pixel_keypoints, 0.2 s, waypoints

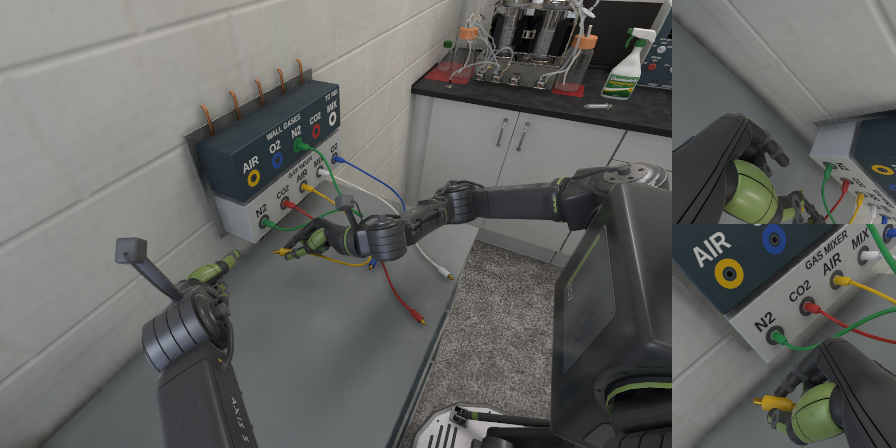R -97 55 731, -85 49 20, -13 -56 82, 4, tips 14 32 125, 16 58 126, 7 44 64, -10 43 56, -22 42 51. L -181 62 560, 29 -42 86, 77 -42 -47, 17, tips 15 -24 124, 15 -69 125, 7 -43 74, -10 -40 66, -21 -39 59. Base. Camera 694, -4 -75 -66

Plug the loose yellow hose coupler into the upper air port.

R504482476453519487453512481t502509498i502491498m500500501r500500501l501500500 L337625500t500500500i499500500m500500500r500500499l500500500 B500500500
